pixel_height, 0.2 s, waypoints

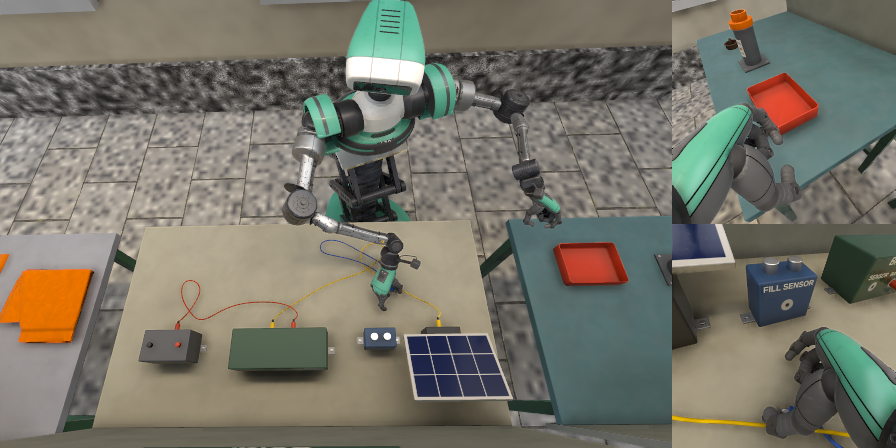R 161 1201 292, 35 88 -32, -68 0 -73, 44, tips 16 7 120, 15 88 121, 6 43 74, -10 40 66, -21 39 59. L 645 1050 494, -8 88 -46, -98 0 18, 16, tips 17 -25 106, 17 -69 108, 6 -44 74, -10 -41 66, -22 -39 60. Base. Camera 1211, -3 90 44, 100 3 0

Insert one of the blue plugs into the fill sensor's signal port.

R387291009501501500499t499499500i499498499m500500500r500499499l500500500 L537227161500500500501t500501500i500499500m500500500r500500500l500500500 B500501500
